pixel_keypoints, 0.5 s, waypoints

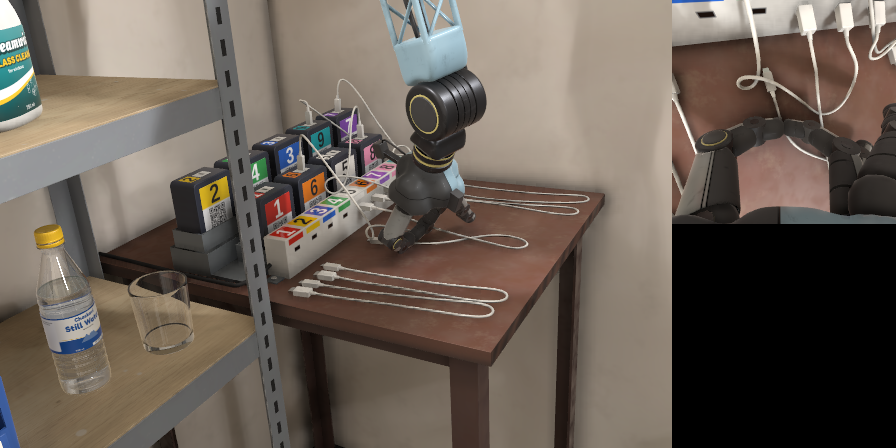R 123 26 1164, -9 68 73, 71 -47 52, 0, tips 0 -11 158, 30 124 157, 0 7 161, -30 115 165. Base. Camera 484, -9 -92 -37

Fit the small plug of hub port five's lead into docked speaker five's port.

R601452490578537486587526490t500509494i500500500m500484490r500502499 B500500500
